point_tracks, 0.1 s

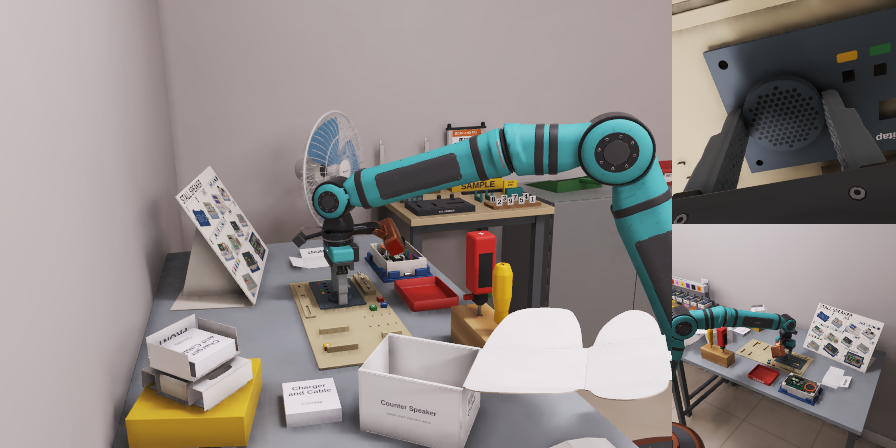R 8 159 1308, 4 97 26, -20 -24 95, 54. Camera 515, -4 -97 -26
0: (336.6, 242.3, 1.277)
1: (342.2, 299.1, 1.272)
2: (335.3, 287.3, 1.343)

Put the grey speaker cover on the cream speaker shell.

0: (337.0, 235.3, 1.277)
1: (342.8, 291.1, 1.277)
2: (335.7, 281.4, 1.338)
